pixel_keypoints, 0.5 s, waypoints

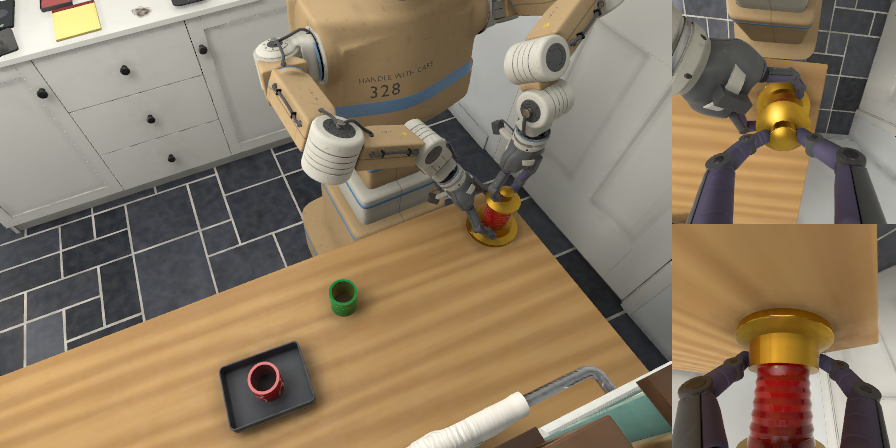R 362 -13 993, 71 54 45, 27 -80 53, 72, tips 0 -45 146, 0 44 147. L 362 -68 911, 6 57 82, 86 -44 25, 25, tips 0 20 146, 0 -21 146. Base. Camera 860, -5 -56 -82

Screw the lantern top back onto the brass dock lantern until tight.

R624446501653510505656471497t500539490i500447481 L685390500675455488661445512t500468483i500545473 B500500501
